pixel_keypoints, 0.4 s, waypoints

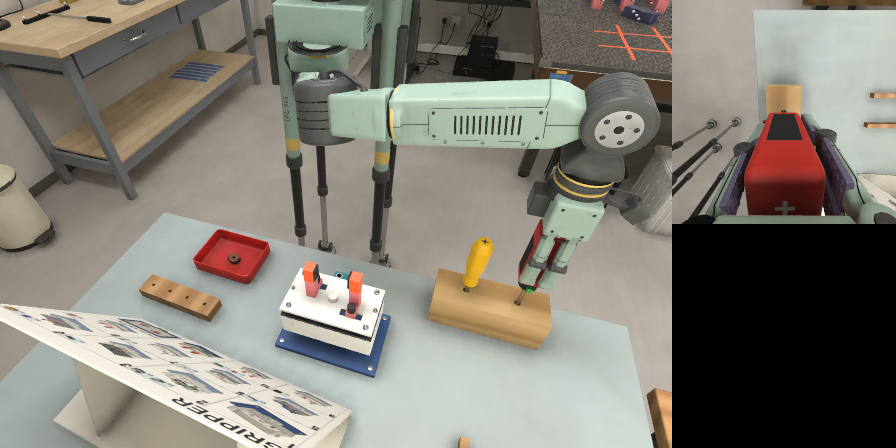R 307 59 588, 3 72 69, -33 66 -68, 41. Base. Camera 631, -2 -72 -70

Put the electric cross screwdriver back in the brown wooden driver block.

R725485530695553520696590532 B500499500
